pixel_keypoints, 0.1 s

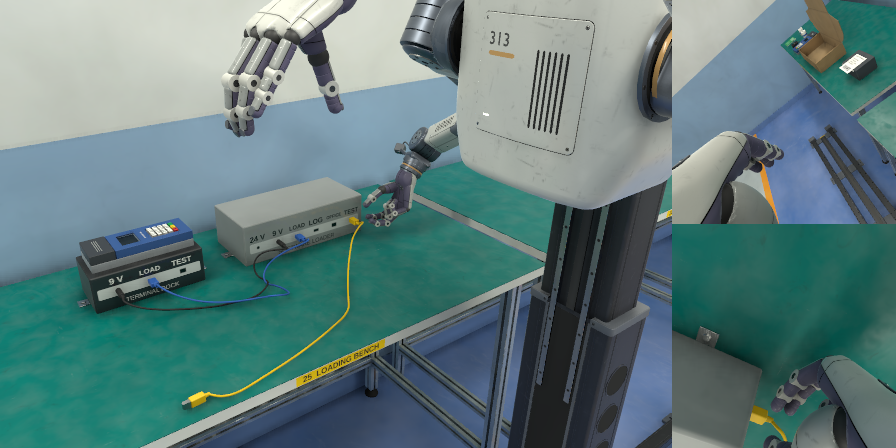R 87 -35 1495, -87 42 -27, 28 86 42, 25, tips 15 29 124, 24 65 125, 6 72 126, -10 40 66, -21 39 60. L -50 -117 601, 1 90 43, 82 -25 51, 96, tips 15 12 123, 21 -106 124, 4 -106 125, -13 -107 122, -28 -104 102. Base. Camera 677, -1 -90 -43

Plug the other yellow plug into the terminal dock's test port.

R569430480529459485535476485t500500500i500501500m500495499r500500499l500500500 L445146498 B500500500
